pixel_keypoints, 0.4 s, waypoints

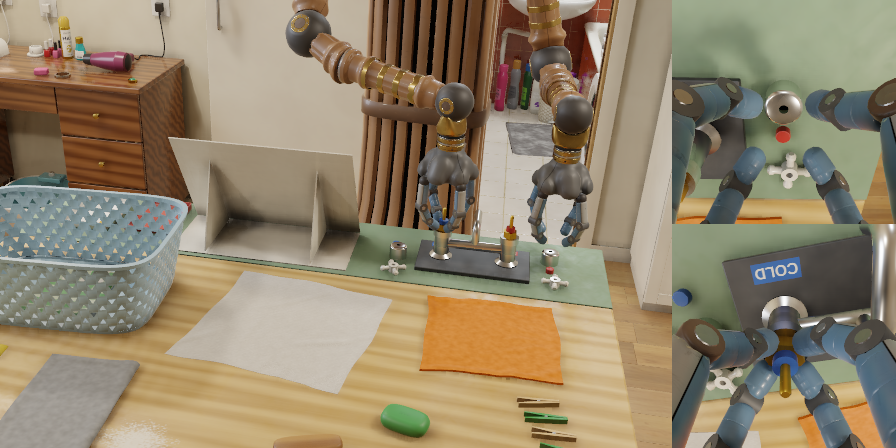R 244 -5 1836, -3 90 44, 39 41 -82, 21, tips 0 -20 178, 22 1 178, 1 21 178, -20 -1 178. L 498 20 1842, -3 90 44, 83 -23 51, 53, tips 0 37 178, 36 0 178, 0 -36 179, -37 0 179. Base. Camera 899, 2 -90 -44

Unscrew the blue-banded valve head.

R610421499600494492612496507t500529481i462494473m501460471r538506472 L723440500727506501703518499t500501500i500500500m500499500r500500500 B500500500
